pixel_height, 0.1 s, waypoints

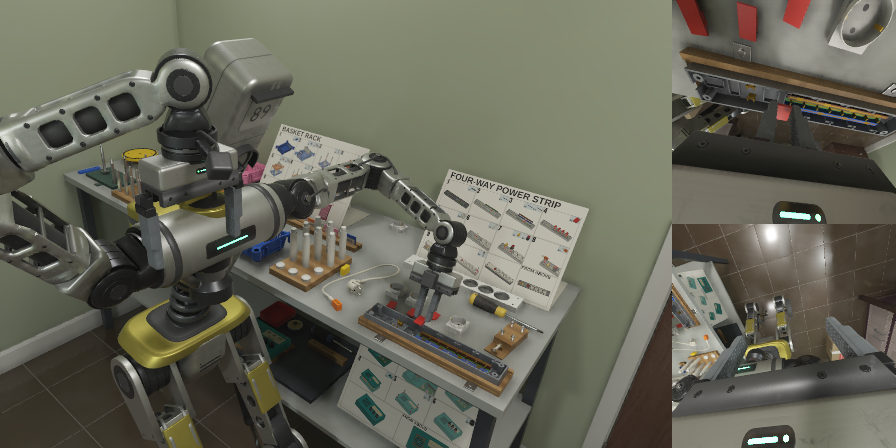R -166 322 569, 0 100 0, -64 0 -77, 110. L 253 723 973, -22 94 -26, 78 0 -62, 19. Base. Camera 793, 2 45 89, 100 -5 0

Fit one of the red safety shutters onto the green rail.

R196241471 L430322063500500499481 B500500500
